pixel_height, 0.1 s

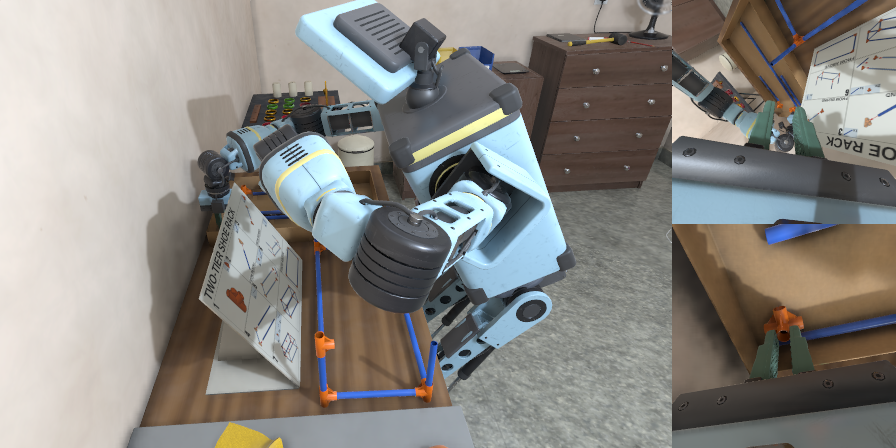R -361 725 1091, -1 100 -1, 100 1 4, 15. L -103 438 802, -2 71 71, -70 50 -52, 23. Base. Camera 770, -2 55 83, 100 3 0

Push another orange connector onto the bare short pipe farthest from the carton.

R224221064500500500485 L293187332 B500500500
